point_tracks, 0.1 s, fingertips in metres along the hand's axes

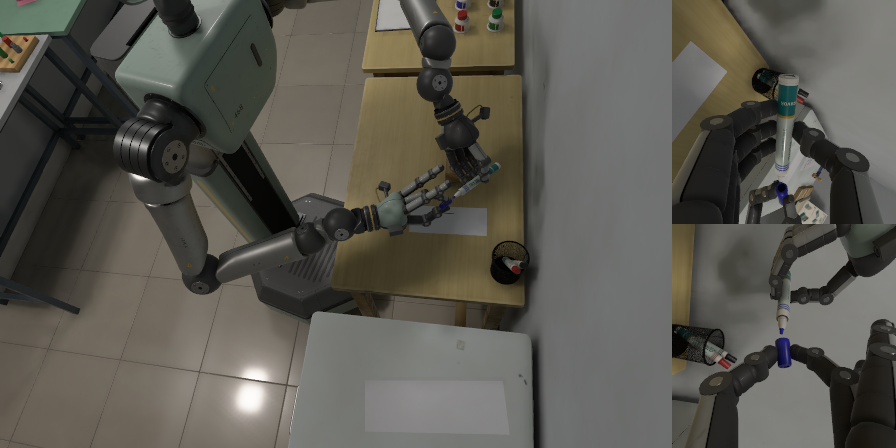R 238 -45 1031, 98 -20 -5, -17 -64 -75, 8, tips 0 -14 144, 23 89 140, 0 12 146, -23 84 143. L 328 -110 1054, 50 83 27, 29 14 -95, 10, tips 0 15 144, 23 -13 146, 0 -13 146, -23 -12 146. Base. Camera 1180, -19 -44 -88
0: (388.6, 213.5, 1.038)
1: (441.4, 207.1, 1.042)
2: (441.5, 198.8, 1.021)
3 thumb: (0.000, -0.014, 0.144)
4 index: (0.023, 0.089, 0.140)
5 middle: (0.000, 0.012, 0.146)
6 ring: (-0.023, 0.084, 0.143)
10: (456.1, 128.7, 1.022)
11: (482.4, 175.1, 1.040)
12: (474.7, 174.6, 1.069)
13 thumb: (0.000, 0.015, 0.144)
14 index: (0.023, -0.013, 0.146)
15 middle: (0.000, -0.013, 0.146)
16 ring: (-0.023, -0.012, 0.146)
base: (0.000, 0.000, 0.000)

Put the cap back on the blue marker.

0: (388.6, 213.3, 1.038)
1: (441.4, 205.8, 1.039)
2: (441.5, 199.8, 1.024)
3 thumb: (0.000, 0.012, 0.129)
4 index: (0.023, 0.090, 0.140)
5 middle: (0.000, -0.027, 0.119)
6 ring: (-0.023, 0.089, 0.140)
10: (453.3, 130.2, 1.022)
11: (478.3, 176.6, 1.044)
12: (473.3, 176.2, 1.063)
13 thumb: (0.000, -0.012, 0.129)
14 index: (0.023, 0.002, 0.140)
15 middle: (0.000, 0.003, 0.139)
16 ring: (-0.023, 0.004, 0.138)
